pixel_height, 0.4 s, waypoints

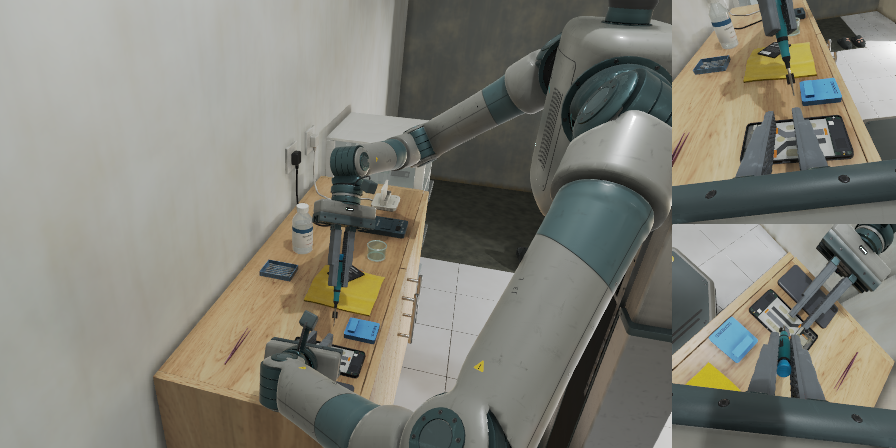R 24 587 844, -7 81 -58, -92 -27 -27, 14. L -9 670 755, 20 44 87, 97 0 -23, 22. Base. Camera 726, 2 47 88, 100 -3 0

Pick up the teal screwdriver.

R350296126539506494487 L321352024493503501500 B500500500
